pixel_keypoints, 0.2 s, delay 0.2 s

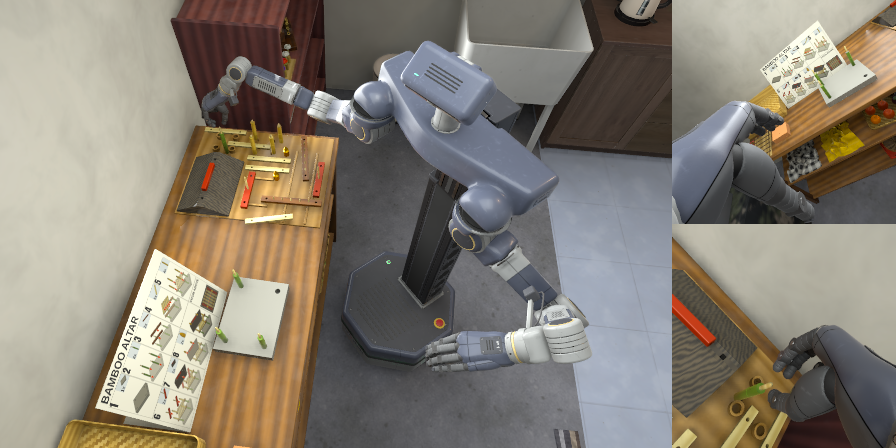R -426 -369 1643, 0 53 85, -99 12 -7, 21, tips 15 29 125, 24 65 125, 6 65 126, -10 40 66, -22 39 60. L 258 280 978, -24 50 83, 97 18 17, 96, tips 15 12 123, 21 -106 124, 4 -106 125, -13 -107 122, -28 -104 102. Base. Camera 1374, 0 -53 -85

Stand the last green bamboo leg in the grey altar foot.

R376318514391353513377356513t499499500i501499501m500500500r500500500l500500500 L646668500642697500593687500 B500500500
